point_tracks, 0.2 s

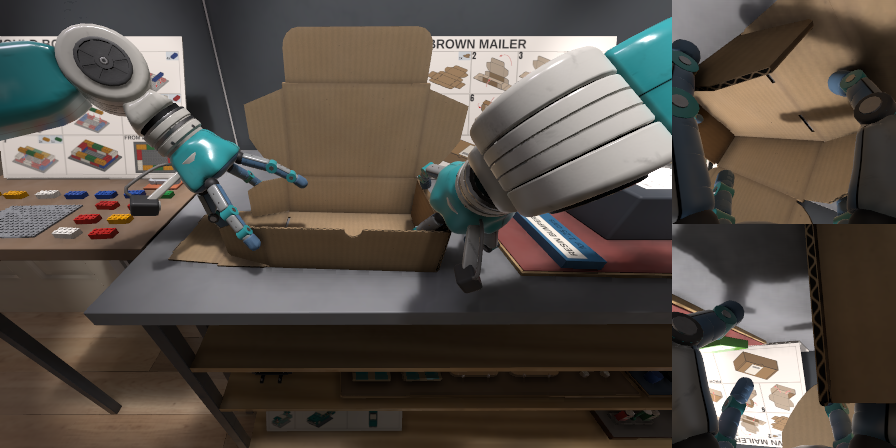R 162 -17 350, 16 14 98, -55 -81 21, 84, tips 0 -46 123, 47 0 123, 0 51 123, -46 0 123. L -109 -18 361, 59 64 49, -80 56 23, 111, tips 0 51 126, 78 0 121, 0 -74 123, -74 0 122. Base. Head 0 36. Camera 241, 0 -82 -58
0: (484.3, 186.9, 0.233)
1: (472.2, 240.9, 0.339)
2: (425.5, 182.5, 0.361)
3: (0.000, -0.046, 0.123)
4: (0.047, 0.000, 0.123)
5: (0.000, 0.051, 0.123)
6: (-0.046, 0.000, 0.123)
10: (189.3, 146.1, 0.303)
11: (229.6, 235.3, 0.376)
12: (294.7, 184.5, 0.346)
13: (0.000, 0.051, 0.126)
14: (0.078, 0.000, 0.121)
15: (0.000, -0.074, 0.123)
16: (-0.074, 0.000, 0.122)
base: (0.000, 0.000, 0.000)
head: (0.001, 0.620)

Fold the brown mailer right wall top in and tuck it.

0: (477.0, 195.3, 0.244)
1: (468.4, 243.9, 0.348)
2: (425.4, 195.4, 0.371)
4: (0.040, 0.000, 0.123)
5: (0.000, 0.041, 0.124)
6: (-0.047, 0.000, 0.123)
10: (192.6, 160.2, 0.314)
11: (228.4, 247.6, 0.387)
12: (298.5, 192.0, 0.355)
13: (0.000, 0.074, 0.122)
14: (0.073, 0.000, 0.122)
16: (-0.073, 0.000, 0.123)
head: (0.002, 0.619)
